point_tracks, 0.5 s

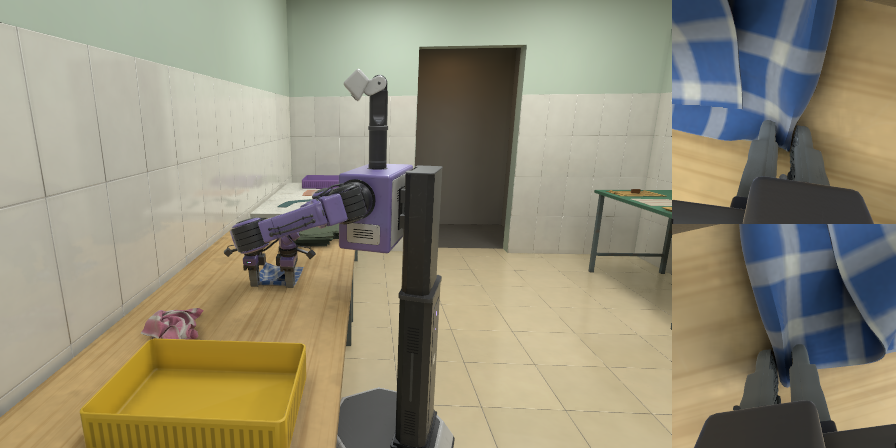R -171 221 1617, 1 92 39, 8 -39 92, 14. L -306 219 1632, 1 92 39, -8 39 -92, 15. Base. Camera 616, -1 -97 -24
0: (287.6, 253.4, 1.570)
1: (288.6, 284.3, 1.601)
2: (290.2, 279.5, 1.633)
10: (251.3, 252.4, 1.585)
11: (252.9, 283.1, 1.616)
12: (255.2, 278.4, 1.648)
base: (0.000, 0.000, 0.000)

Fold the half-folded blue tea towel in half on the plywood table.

0: (287.2, 255.5, 1.563)
1: (289.0, 284.4, 1.610)
2: (290.2, 279.7, 1.635)
10: (250.9, 253.4, 1.582)
11: (253.2, 282.9, 1.622)
12: (255.0, 278.7, 1.647)
